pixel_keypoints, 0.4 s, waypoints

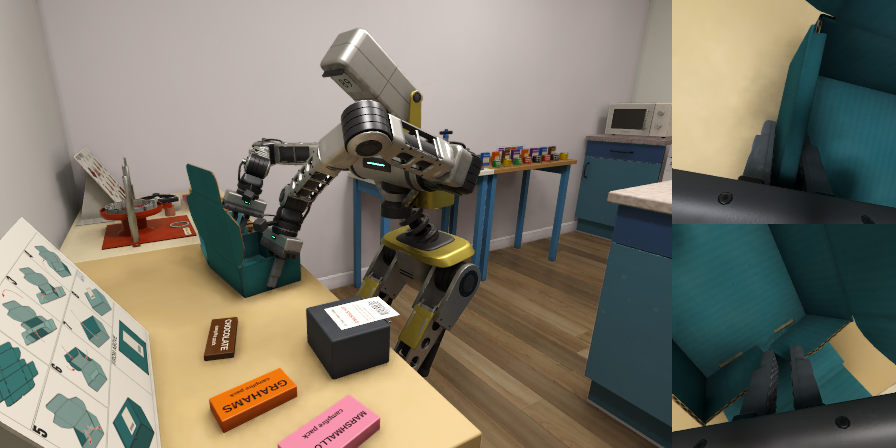R -291 34 1104, -35 93 12, -84 -26 -47, 14. L -163 137 953, -31 95 8, -60 -26 75, 18. Base. Camera 432, -2 -96 -29

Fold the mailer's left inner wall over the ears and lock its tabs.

R411458500404520502389514498 L448517504428581499436589499 B500500500
